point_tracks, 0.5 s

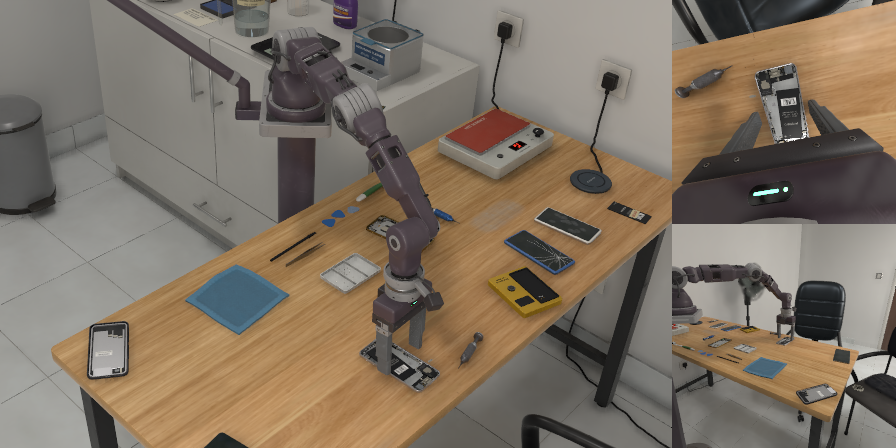R 116 235 1603, 0 83 56, -66 42 -62, 81. Camera 1150, 3 -81 -58
0: (401.6, 300.8, 1.536)
1: (415.9, 338.5, 1.634)
2: (381.6, 366.9, 1.571)

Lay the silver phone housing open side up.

0: (400.8, 307.2, 1.544)
1: (412.0, 347.0, 1.636)
2: (384.2, 370.1, 1.585)
